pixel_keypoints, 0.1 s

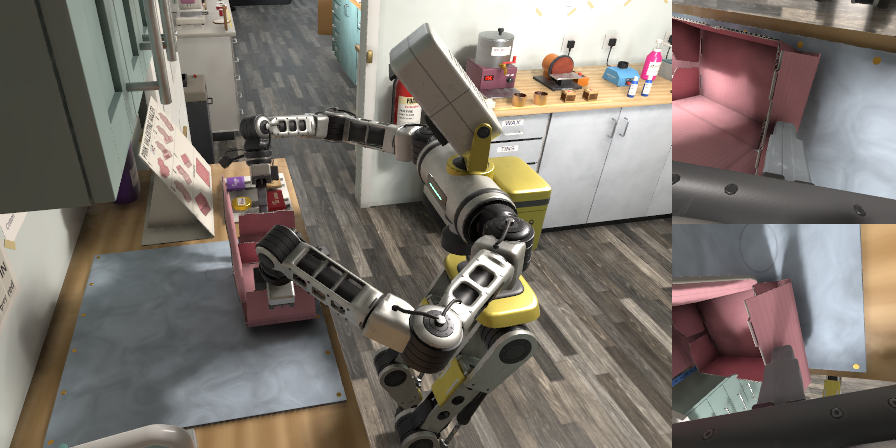R -181 -30 1367, 8 99 13, -18 -12 98, 0. L -117 146 1097, -10 51 85, 17 85 -49, 0. Base. Camera 842, 1 -84 -55

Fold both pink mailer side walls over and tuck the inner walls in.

R424417472428490483428488483 L440545529441600519440588520 B500500500
